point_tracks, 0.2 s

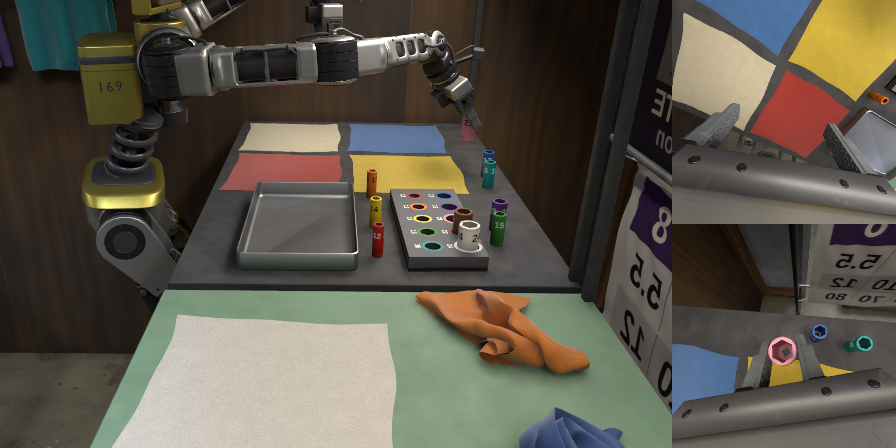R 308 -235 1447, 54 67 51, 31 40 -86, 31. L -24 -385 1460, -1 91 42, 27 41 -87, 110. Base. Camera 507, 1 -91 -42
0: (446.1, 78.8, 1.386)
1: (464.2, 117.3, 1.469)
2: (475.2, 123.1, 1.426)
10: (325.1, 1.6, 1.410)
11: (332.4, 61.6, 1.404)
12: (317.7, 51.6, 1.517)
base: (0.000, 0.000, 0.000)

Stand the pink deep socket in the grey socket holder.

0: (443.5, 82.6, 1.349)
1: (466.3, 124.0, 1.416)
2: (470.4, 126.4, 1.399)
10: (325.0, 1.5, 1.410)
11: (332.3, 61.5, 1.404)
12: (317.6, 51.5, 1.517)
